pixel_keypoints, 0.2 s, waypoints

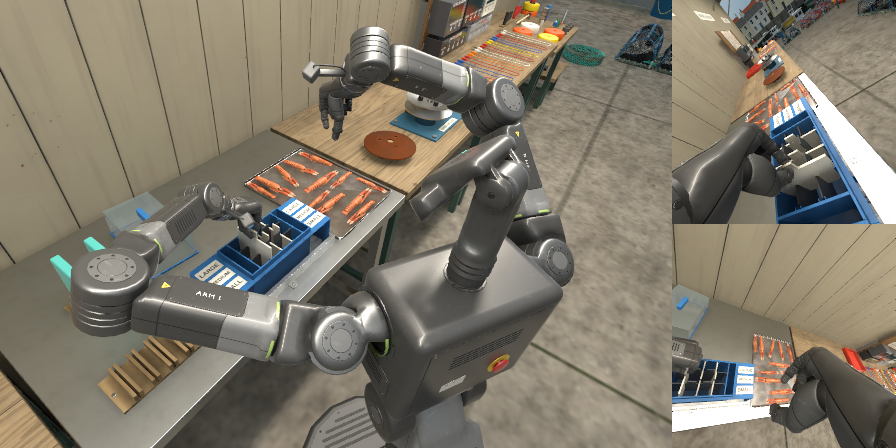R -12 -210 877, -7 73 68, -41 -64 65, 19, tips 15 23 124, 15 71 125, 7 44 75, -10 40 66, -21 39 59. L -214 22 1023, 0 68 73, -50 64 -59, 0, tips 15 -40 124, 16 -53 126, 7 -45 63, -10 -43 56, -22 -41 51. Base. Camera 1753, 7 -73 -68

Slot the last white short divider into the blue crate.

R497277500t500500500i500500500m500500500r500500500l500500500 L410476522415528521420520521t503487495i502513494m500500500r500500500l500500500 B500500500
